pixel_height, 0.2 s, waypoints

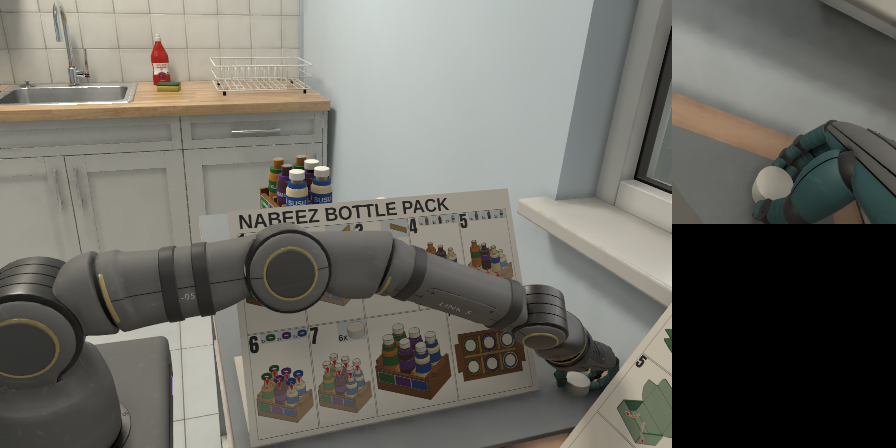R 369 516 645, 6 92 38, 100 -7 1, 30, tips 13 16 105, 18 59 106, 3 58 106. Base. Camera 540, 1 39 92, 100 -2 0

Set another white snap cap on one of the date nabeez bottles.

R578379024500500500484t500512497i499492497m500497498 B500500500
